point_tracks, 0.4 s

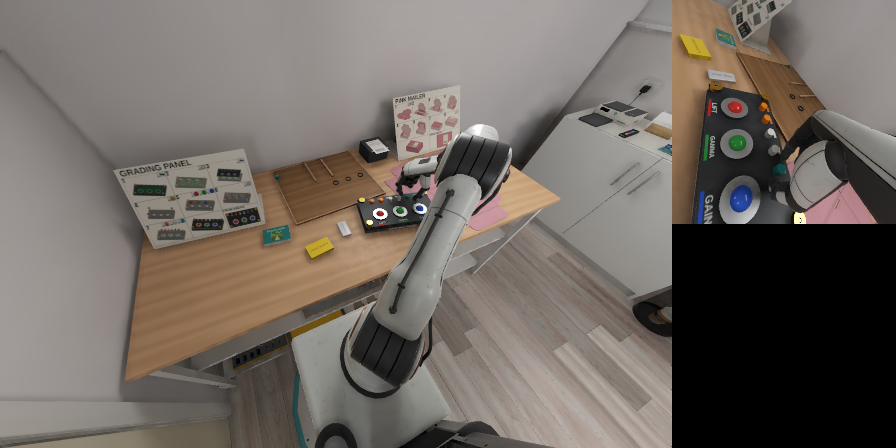R 310 -126 960, 0 63 78, -87 -39 31, 23, tips 21 35 176, 22 98 178, 9 62 104, -14 59 91, -31 56 84. Base. Camera 732, 0 -63 -78
0: (415.2, 171.0, 0.866)
1: (412.3, 195.4, 0.953)
2: (402.6, 191.9, 0.966)
3: (0.021, 0.035, 0.176)
4: (0.022, 0.098, 0.178)
5: (0.009, 0.062, 0.104)
6: (-0.014, 0.059, 0.091)
7: (-0.031, 0.056, 0.084)
base: (0.000, 0.000, 0.000)

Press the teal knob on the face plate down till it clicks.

0: (415.5, 167.2, 0.855)
1: (412.6, 192.3, 0.941)
2: (402.6, 188.8, 0.955)
4: (0.021, 0.098, 0.178)
5: (0.009, 0.062, 0.105)
6: (-0.014, 0.058, 0.093)
